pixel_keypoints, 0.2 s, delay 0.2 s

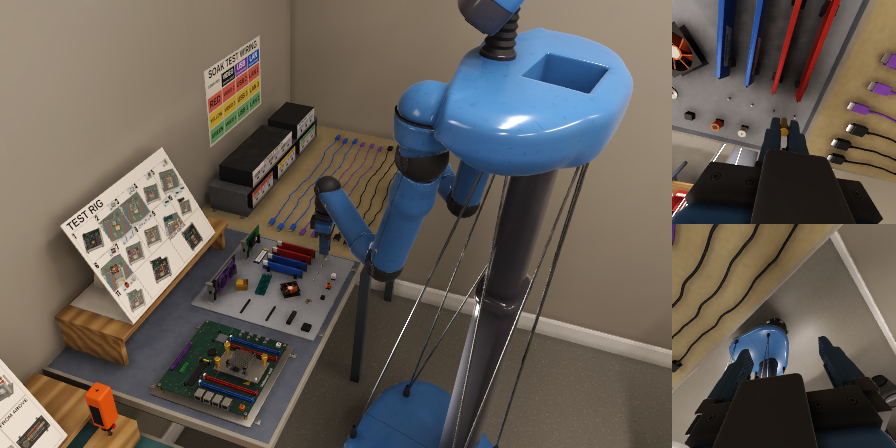R 269 -128 2081, -5 82 58, 77 -33 55, 94. L -35 78 1827, -5 81 58, 22 -56 80, 13. Base. Camera 1178, 5 -82 -58

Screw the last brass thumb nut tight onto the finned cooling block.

R578401499563452499585438499 L478510450476555449479561455 B500500500
